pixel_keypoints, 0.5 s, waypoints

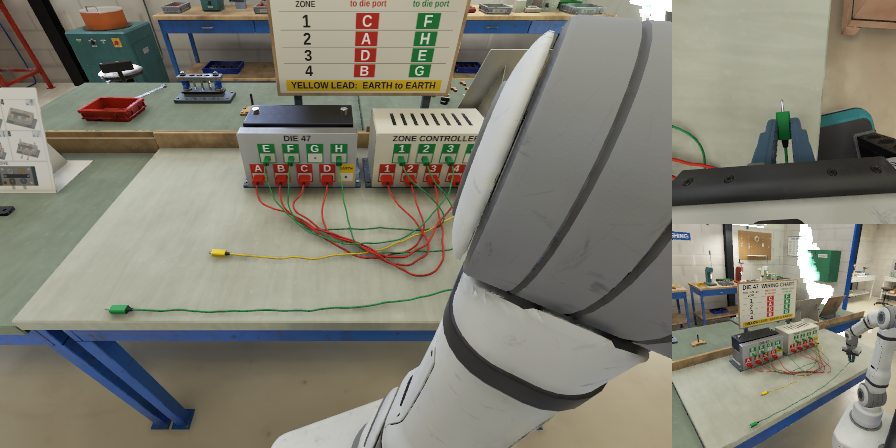R 339 98 594, 34 66 67, 16 67 -73, 15. Base. Camera 550, 0 -74 -68

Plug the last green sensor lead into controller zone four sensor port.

R673432607656482605666489632
